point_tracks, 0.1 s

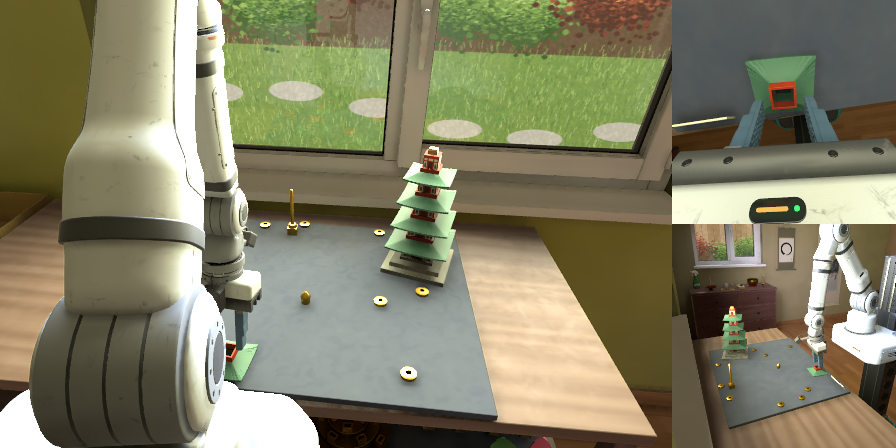R -182 187 721, -5 93 37, 98 12 -16, 44. Base. Camera 600, 2 -86 -51
0: (220.9, 272.7, 0.676)
1: (206.1, 334.2, 0.727)
2: (242.6, 340.5, 0.716)
base: (0.000, 0.000, 0.000)

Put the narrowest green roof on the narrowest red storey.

0: (221.5, 276.3, 0.680)
1: (206.7, 337.4, 0.730)
2: (243.0, 343.6, 0.720)
